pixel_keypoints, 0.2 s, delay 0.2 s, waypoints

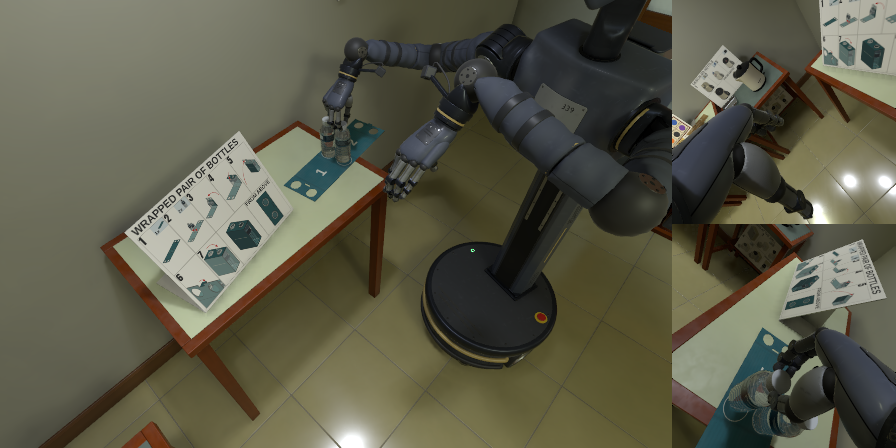R 18 -323 1297, 4 63 77, -60 63 -49, 22, tips 15 26 124, 24 64 125, 5 63 125, -10 42 56, -22 42 51. L 158 -96 838, 5 63 78, 86 -42 29, 96, tips 15 12 123, 21 -106 124, 4 -106 125, -13 -107 122, -28 -104 102. Base. Camera 981, -5 -63 -78

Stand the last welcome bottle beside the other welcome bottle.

R504299511508345508504351513t502516496i498490497m501494498r500500500l501499501 L580361499 B500500500
